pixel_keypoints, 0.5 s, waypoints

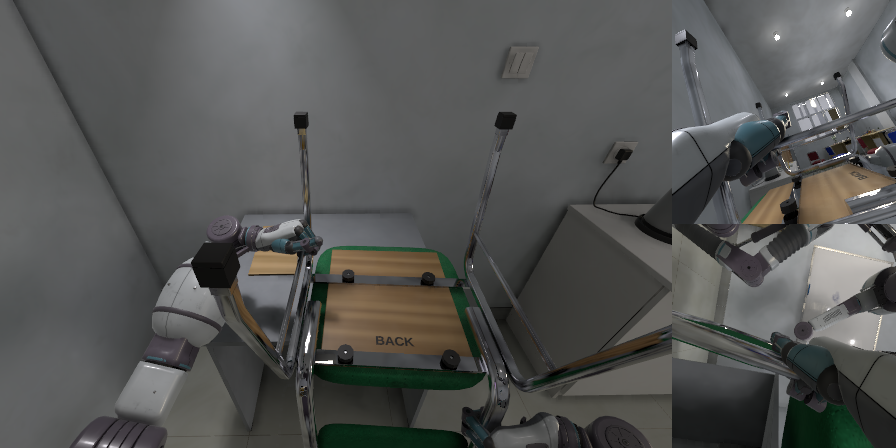R 258 389 605, -57 -16 81, -82 14 -55, 0, tips 86 117 97, 32 47 78, 7 50 70. L -29 91 668, 79 60 12, -59 70 40, 0, tips 71 -123 96, 33 -58 71, 7 -56 68. Base. Head 0 35. Camera 1396, 0 -81 -58

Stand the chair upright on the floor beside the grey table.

R683839481624766484618773484t498501501i500501496m500503497 L442502487481553488486544488t500500500i500497499m500497498 B355517498
